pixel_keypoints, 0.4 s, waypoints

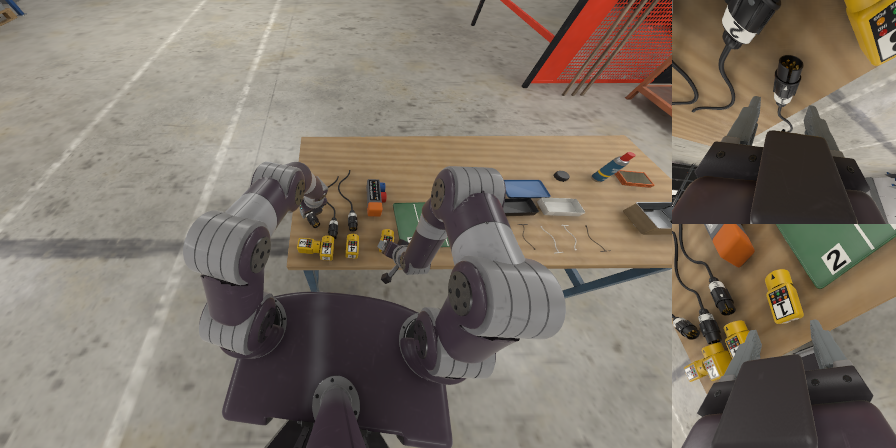R 201 93 820, -5 -4 100, 90 44 6, 72. L -102 -55 925, -16 25 95, -86 44 -26, 64. Camera 1688, 0 -52 -85

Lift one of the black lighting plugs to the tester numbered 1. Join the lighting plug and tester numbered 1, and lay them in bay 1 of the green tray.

R554549523538533527563540508 L477464500
